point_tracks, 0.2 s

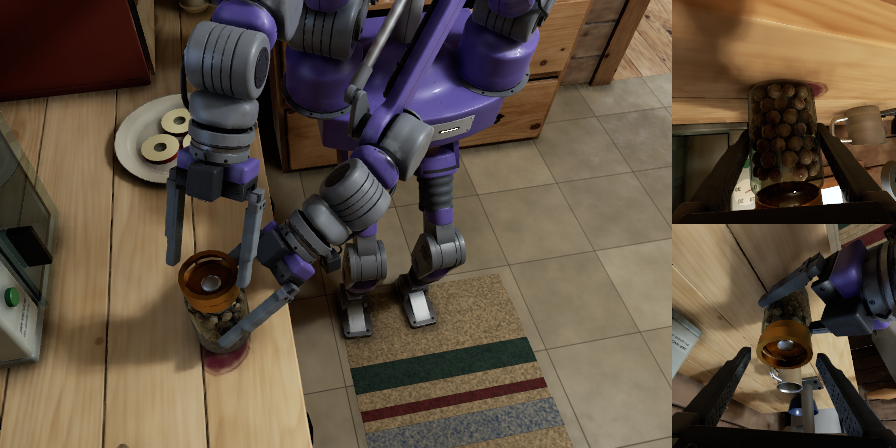R -150 48 694, -17 90 40, 95 27 -18, 80. L -158 116 765, -76 64 9, 52 69 -51, 75. Camera 1616, 1 -60 -80
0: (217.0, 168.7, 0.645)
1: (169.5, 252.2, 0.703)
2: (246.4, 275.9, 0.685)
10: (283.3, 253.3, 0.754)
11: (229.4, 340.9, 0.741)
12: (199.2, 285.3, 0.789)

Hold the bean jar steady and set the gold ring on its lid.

0: (220.1, 139.8, 0.636)
1: (171.6, 226.9, 0.693)
2: (249.7, 250.2, 0.675)
10: (283.3, 253.2, 0.754)
11: (230.3, 342.5, 0.740)
12: (198.3, 283.7, 0.791)
